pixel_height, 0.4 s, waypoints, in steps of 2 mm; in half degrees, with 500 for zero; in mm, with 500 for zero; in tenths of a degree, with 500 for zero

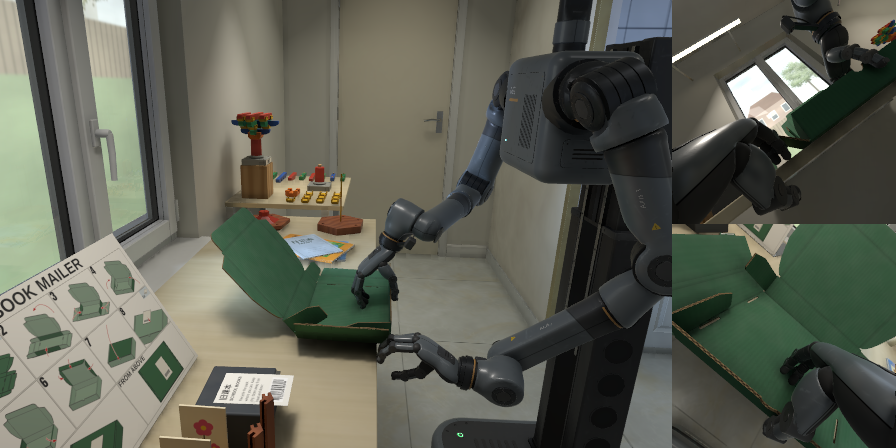R 115 514 1054, 24 97 -3, -97 24 2, 61, tips 17 8 124, 27 90 124, 6 82 124, -15 78 121. L 123 552 831, -83 51 22, 49 86 -15, 38, tips 17 -18 123, 26 -71 124, 6 -76 125, -15 -76 121. Base. Camera 1242, 0 29 96, 100 -1 0

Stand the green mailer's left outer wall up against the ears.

R380302357501499494485t500502500i499493501m500500500r500500500 L387352356495531486504t500500500i501493500m500500500r500500500
